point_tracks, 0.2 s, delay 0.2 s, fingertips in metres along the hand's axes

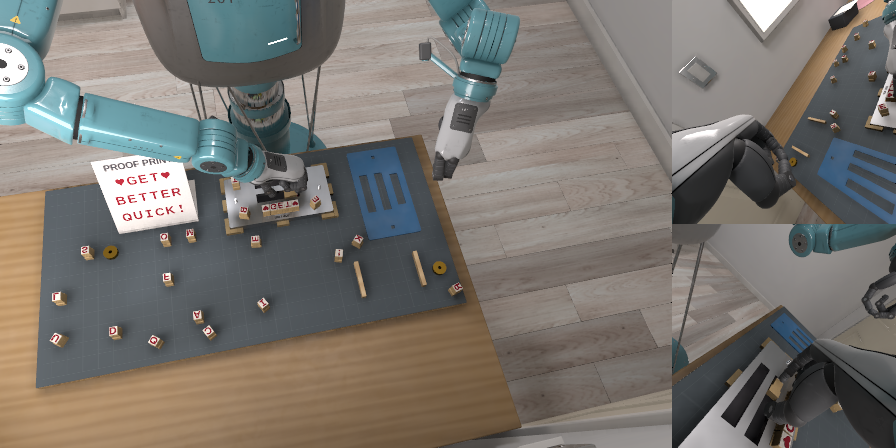R -99 -66 944, -5 43 90, 98 -17 13, 21, tips 15 22 124, 15 72 126, 6 44 74. L 175 -98 823, -5 43 90, 22 -88 43, 0, tips 17 -42 106, 19 -54 107, 7 -44 68. Base. Camera 876, 5 -43 -90
0: (281.3, 155.0, 0.836)
1: (273.9, 190.9, 0.942)
2: (294.7, 187.6, 0.947)
3 thumb: (0.015, 0.022, 0.124)
4 index: (0.015, 0.072, 0.126)
5 middle: (0.006, 0.044, 0.074)
10: (456.3, 122.7, 0.715)
11: (437.8, 161.1, 0.827)
12: (436.3, 170.8, 0.819)
13 thumb: (0.017, -0.042, 0.106)
14 index: (0.019, -0.054, 0.107)
15 middle: (0.007, -0.044, 0.068)
base: (0.000, 0.000, 0.000)

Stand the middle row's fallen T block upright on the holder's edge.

0: (275.0, 156.1, 0.834)
1: (268.1, 191.8, 0.940)
2: (289.2, 188.5, 0.945)
3 thumb: (0.015, 0.021, 0.124)
4 index: (0.015, 0.072, 0.125)
10: (456.3, 122.7, 0.715)
11: (437.8, 161.2, 0.827)
12: (436.4, 170.9, 0.819)
13 thumb: (0.018, -0.043, 0.106)
14 index: (0.019, -0.052, 0.106)
15 middle: (0.006, -0.044, 0.067)
